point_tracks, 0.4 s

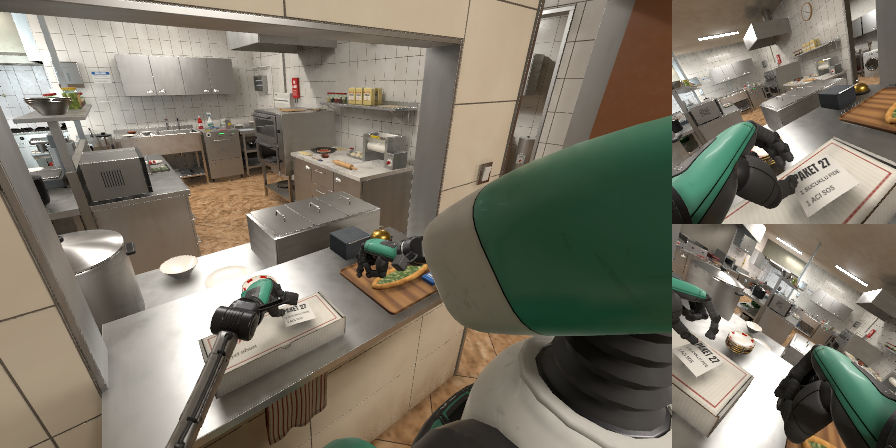R 64 127 773, -38 73 56, -62 -65 43, 0, tips 22 44 82, 17 48 125, 6 43 75, -10 40 67, -22 39 60. L -139 202 751, 28 56 78, 27 73 -62, 17, tips 15 -31 124, 24 -63 125, 7 -63 126, -10 -40 66, -21 -39 60. Base. Camera 606, 0 -91 -42
0: (382.3, 239.6, 0.706)
1: (362.9, 275.6, 0.769)
2: (357.7, 269.9, 0.777)
3: (0.022, 0.044, 0.082)
4: (0.017, 0.048, 0.125)
5: (0.006, 0.043, 0.075)
6: (-0.010, 0.040, 0.067)
7: (-0.022, 0.039, 0.060)
10: (255.7, 285.0, 0.657)
11: (280.2, 311.2, 0.739)
12: (278.0, 297.9, 0.762)
13: (0.015, -0.031, 0.124)
14: (0.024, -0.063, 0.125)
15: (0.007, -0.063, 0.126)
16: (-0.010, -0.040, 0.066)
17: (-0.021, -0.039, 0.060)
base: (0.000, 0.000, 0.000)

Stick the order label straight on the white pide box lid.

0: (351.7, 248.3, 0.707)
1: (332.7, 286.3, 0.758)
2: (327.0, 281.0, 0.765)
3: (0.021, 0.044, 0.080)
4: (0.017, 0.047, 0.125)
10: (245.8, 289.7, 0.646)
11: (270.8, 315.2, 0.731)
12: (267.7, 301.5, 0.753)
13: (0.016, -0.030, 0.125)
